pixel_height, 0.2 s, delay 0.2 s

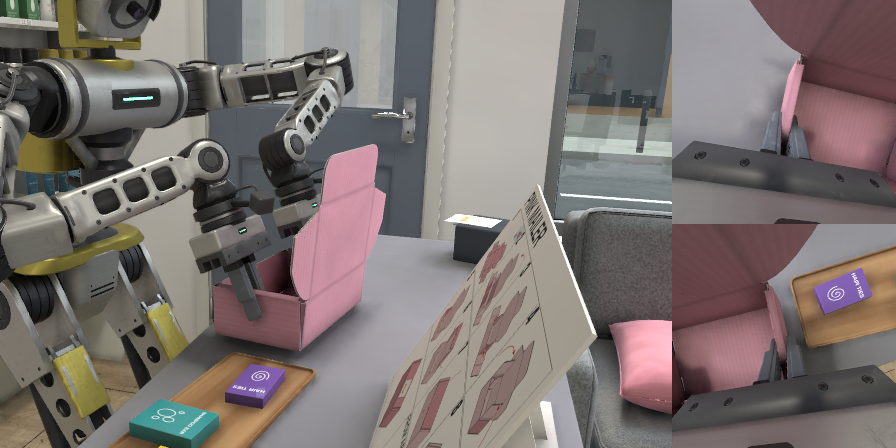R -98 332 821, 38 91 -18, -42 0 -91, 9. L -11 338 1012, 35 92 -16, -42 0 -91, 8. Base. Camera 392, 1 25 97, 100 -3 0

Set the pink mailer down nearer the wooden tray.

R255315047500502500515 L323275042501502500498 B500500500
